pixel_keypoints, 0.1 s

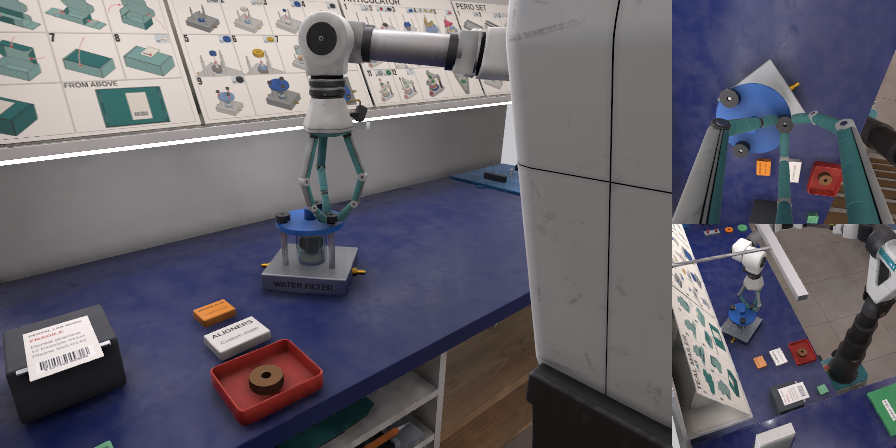R -11 -17 813, 1 94 34, 26 33 -91, 21, tips 0 -16 199, 16 9 199, -14 9 199. Base. Camera 408, -2 -94 -35

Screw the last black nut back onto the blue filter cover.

R492386502496481494490489511t500511497i483491494m515490494 B500500500
